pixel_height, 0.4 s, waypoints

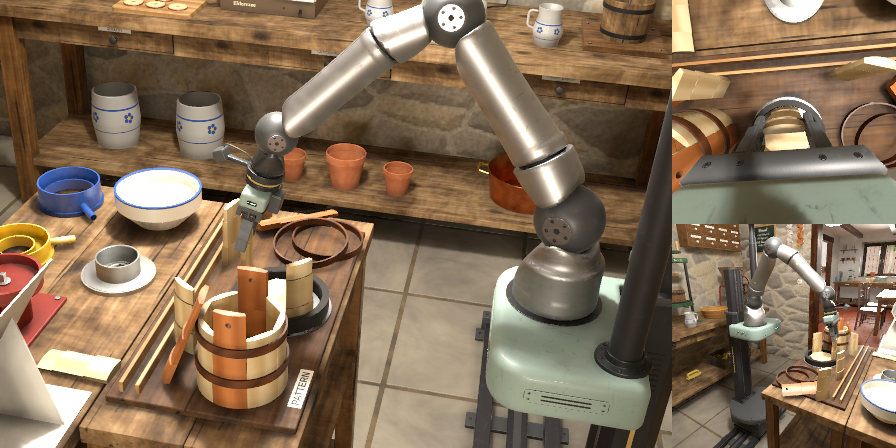R -131 878 1447, -25 97 4, 19 1 98, 53. Base. Camera 1042, 2 50 86, 100 -4 0

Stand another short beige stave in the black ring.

R245246142500500500490 B500500500
